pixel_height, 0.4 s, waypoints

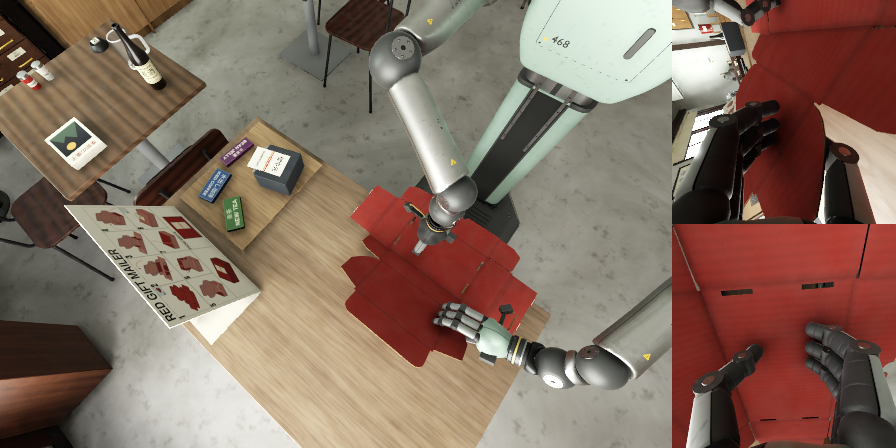R 208 873 283, 0 100 0, 63 0 77, 49, tips 0 -34 145, 23 33 147, 0 33 147, -23 33 147. L 219 813 60, -79 42 44, 24 88 -41, 14, tips 0 19 146, 23 -14 146, 0 -13 147, -23 -17 148. Base. Camera 894, -6 93 36, 100 6 0

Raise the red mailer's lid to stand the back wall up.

R424240019501500499513t500490500i500505500m500506500r500505500 L442319079501498499486t500495499i500500500m500500500r500504499 B500500500
